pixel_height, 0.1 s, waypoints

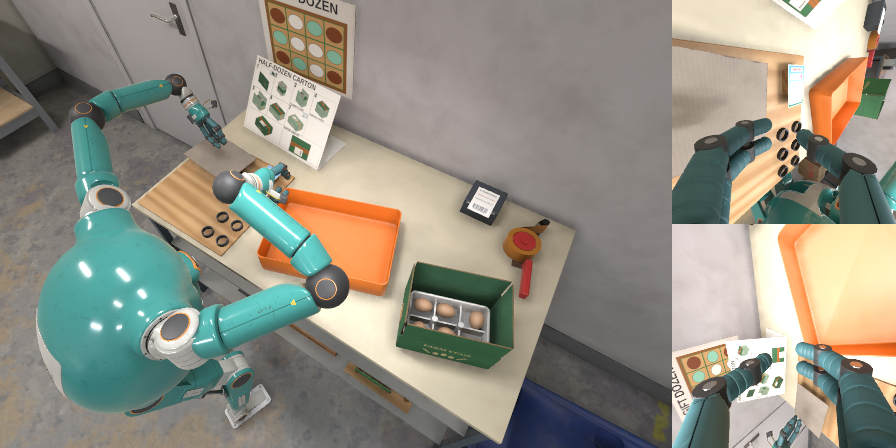R -147 787 671, 37 69 62, -37 72 -58, 26, tips 0 -22 146, 12 21 147, -12 21 147. L -422 958 1022, 56 70 -44, 55 -71 -43, 26, tips 0 22 145, 12 -21 147, -12 -21 147. Base. Camera 1117, 0 83 56, 100 1 0

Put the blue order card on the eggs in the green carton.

R283183330501500501499t500500500i500501501m500500500 L220140158501500501499t500500500i500500500m500500500 B481548496
